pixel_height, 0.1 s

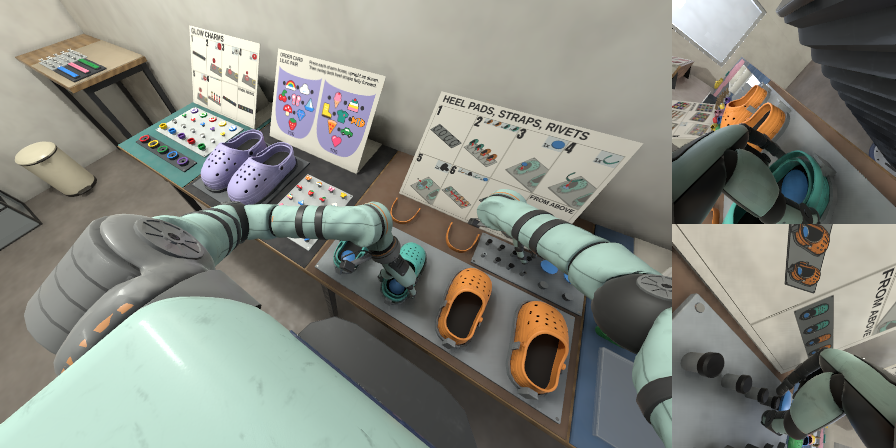R 473 576 267, 27 79 -56, 90 0 44, 12, tips 13 22 104, 13 56 105, 6 37 62. L 116 552 186, 0 100 0, -83 0 56, 41, tips 13 -2 105, 13 -74 105, 6 -38 53. Base. Camera 594, -4 83 55, 100 5 0

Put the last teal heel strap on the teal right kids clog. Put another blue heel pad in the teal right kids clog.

R528256018500500500496t500505500i500495500m500500500 L395286042500500500485t500494500i500506500m500500500 B500500500
